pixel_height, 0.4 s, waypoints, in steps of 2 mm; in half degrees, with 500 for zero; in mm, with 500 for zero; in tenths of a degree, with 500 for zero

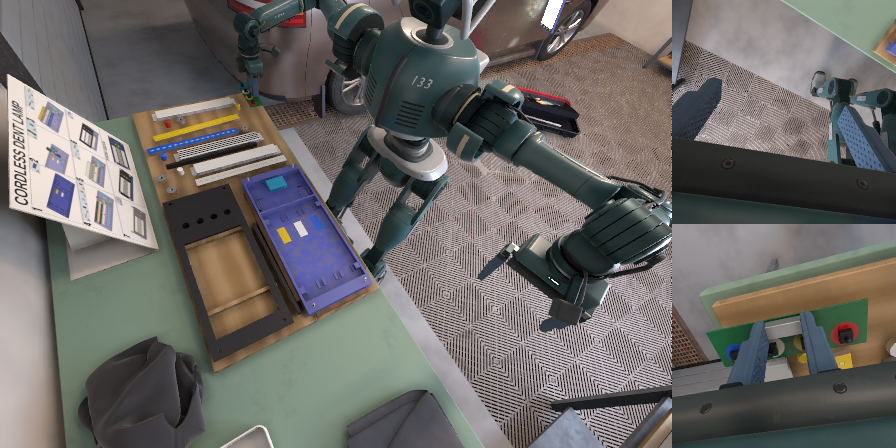R -215 667 1016, 0 100 0, 48 1 -88, 31. L 364 463 193, 0 100 0, -70 0 72, 110. Base. Camera 1564, 10 82 57, 99 -12 0

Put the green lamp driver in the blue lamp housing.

R255091464500523499469 L515297550
